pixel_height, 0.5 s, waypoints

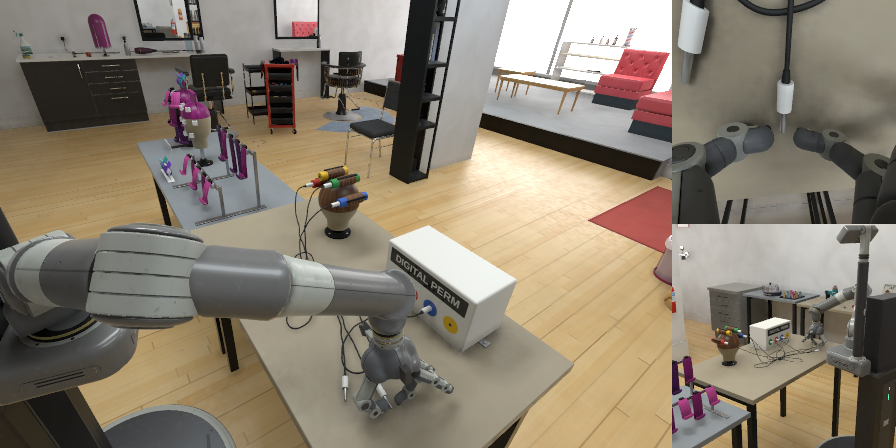R 141 710 435, 13 98 -15, 91 -5 42, 18, tips 0 -22 158, 30 122 159, 0 19 161, -30 123 158. Camera 724, 2 52 85, 100 -3 0

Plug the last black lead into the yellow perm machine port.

R379361077500500500501t500499500i500502498m500500500r500501499
